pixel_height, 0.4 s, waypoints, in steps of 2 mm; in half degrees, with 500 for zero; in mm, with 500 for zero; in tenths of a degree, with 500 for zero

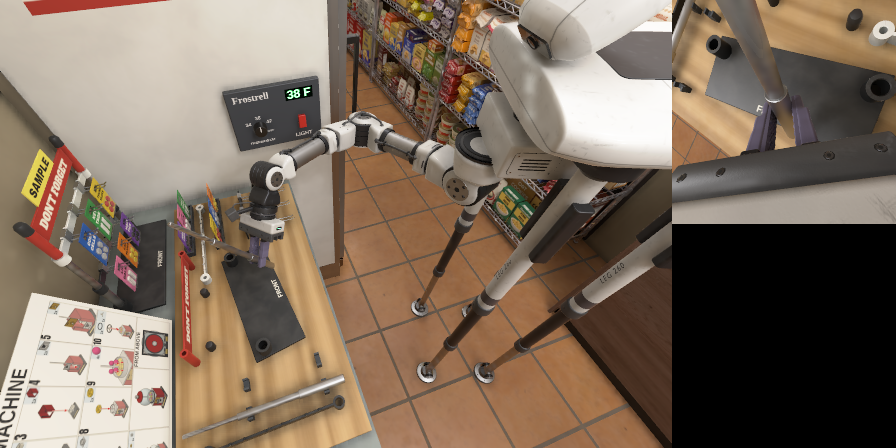R -214 690 434, -18 80 -57, -85 16 51, 19. Base. Camera 1683, -1 78 63, 100 1 0

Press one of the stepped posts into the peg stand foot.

R243228506463476536481 B500500500
